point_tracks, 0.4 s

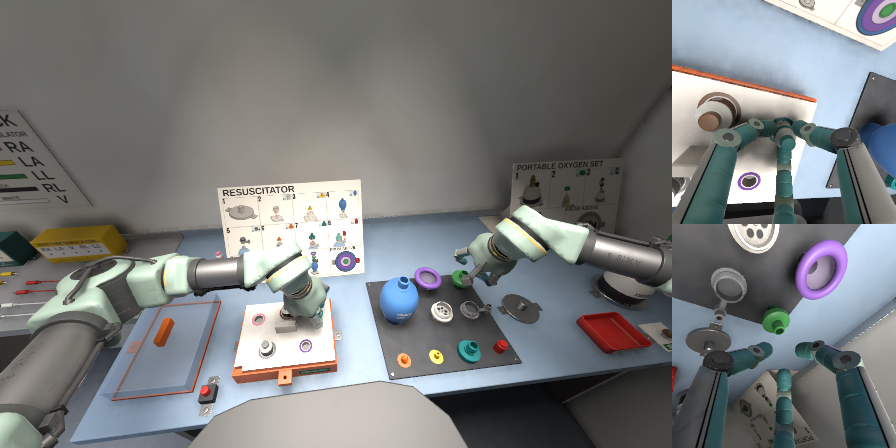R 358 102 617, 15 37 92, -19 -90 39, 31, tips 0 -24 147, 20 12 146, -20 12 147. L -52 217 601, 16 61 78, 61 -68 41, 20, tips 0 19 146, 16 -9 146, -15 -9 146. Base. Camera 617, 0 -77 -63
0: (495.2, 250.6, 0.507)
1: (477.8, 272.4, 0.607)
2: (469.7, 253.3, 0.627)
3: (0.000, -0.024, 0.147)
4: (0.020, 0.012, 0.146)
5: (-0.020, 0.012, 0.147)
10: (301.5, 291.0, 0.508)
11: (319.5, 303.0, 0.609)
12: (309.1, 316.4, 0.593)
13: (0.000, 0.019, 0.146)
14: (0.016, -0.009, 0.146)
15: (-0.015, -0.009, 0.146)
base: (0.000, 0.000, 0.000)

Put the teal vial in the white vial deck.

0: (495.2, 250.7, 0.507)
1: (477.9, 272.5, 0.607)
2: (469.7, 253.3, 0.627)
4: (0.021, 0.012, 0.146)
5: (-0.020, 0.011, 0.147)
10: (301.3, 289.2, 0.504)
11: (320.1, 300.7, 0.607)
12: (308.3, 315.9, 0.588)
13: (0.000, 0.022, 0.147)
14: (0.019, -0.011, 0.147)
15: (-0.018, -0.010, 0.147)
